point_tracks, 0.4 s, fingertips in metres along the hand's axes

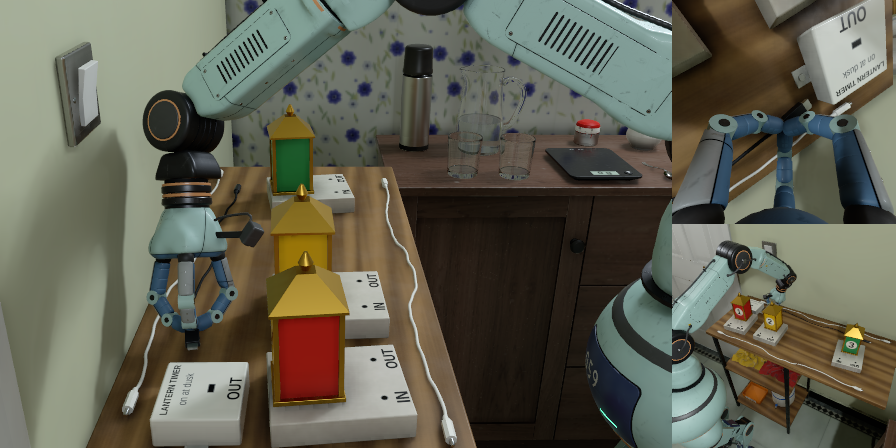R -175 129 852, 4 100 0, -80 3 -59, 1, tips 0 -10 133, 7 4 130, -7 5 134. Base. Camera 493, 1 -92 -40
0: (187.2, 230.7, 0.852)
1: (198.9, 328.6, 0.858)
2: (182.7, 330.6, 0.846)
3 thumb: (0.000, -0.010, 0.133)
4 index: (0.007, 0.004, 0.130)
5 middle: (-0.007, 0.005, 0.134)
base: (0.000, 0.000, 0.000)

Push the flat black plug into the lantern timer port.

0: (187.9, 214.5, 0.792)
1: (201.8, 317.2, 0.811)
2: (185.3, 320.0, 0.800)
3 thumb: (0.000, -0.006, 0.131)
4 index: (0.005, 0.004, 0.130)
5 middle: (-0.002, 0.001, 0.131)
